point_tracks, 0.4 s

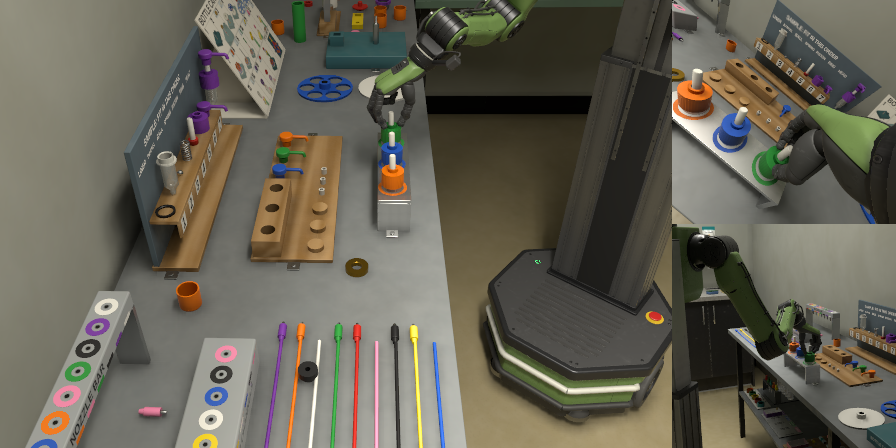R 121 -222 1444, 0 79 61, -99 6 -9, 22, tips 15 27 124, 24 65 125, 6 65 124, -10 40 66. Base. Camera 857, -3 -78 -62
0: (393.9, 68.4, 1.371)
1: (400.5, 119.8, 1.446)
2: (381.1, 120.8, 1.442)
3: (0.015, 0.027, 0.124)
4: (0.024, 0.065, 0.125)
5: (0.006, 0.065, 0.124)
6: (-0.010, 0.040, 0.066)
base: (0.000, 0.000, 0.000)

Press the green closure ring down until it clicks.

0: (392.8, 64.3, 1.362)
1: (406.2, 115.2, 1.438)
2: (376.6, 117.1, 1.436)
3: (0.015, 0.017, 0.124)
4: (0.024, 0.077, 0.126)
5: (0.006, 0.078, 0.127)
